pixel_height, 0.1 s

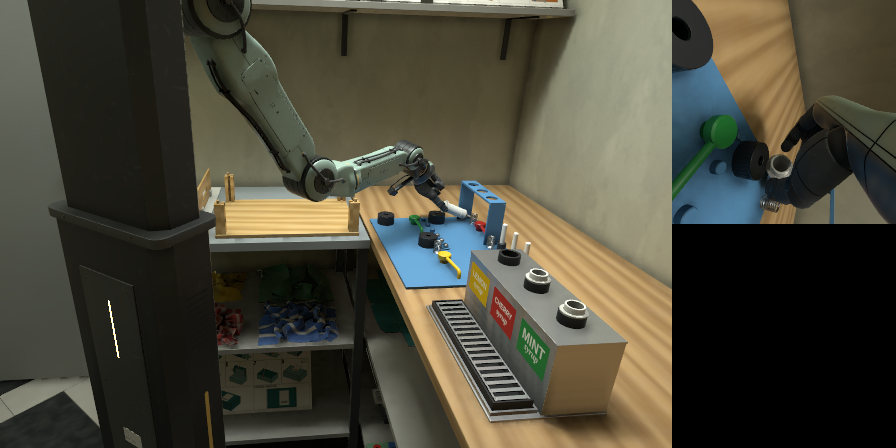R 338 467 1372, 69 73 3, -5 0 100, 27, tips 19 24 149, 20 88 150, 8 52 90, -13 48 80. Base. Camera 533, 1 37 93, 100 -3 0

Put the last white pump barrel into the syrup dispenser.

R439203066500500500499t500502500i500500500m500501500r500500500 B500500500
